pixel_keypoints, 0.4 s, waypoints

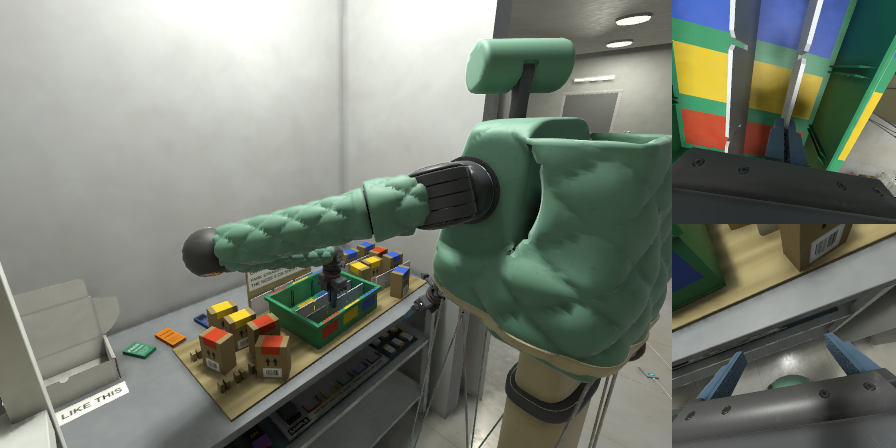R 325 351 1287, -32 64 70, 81 -19 55, 110. L -13 308 1235, 1 95 31, 74 20 -64, 3. Base. Camera 769, -1 -95 -31

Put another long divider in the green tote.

R595607500 L495579503497621506494620500 B500500500
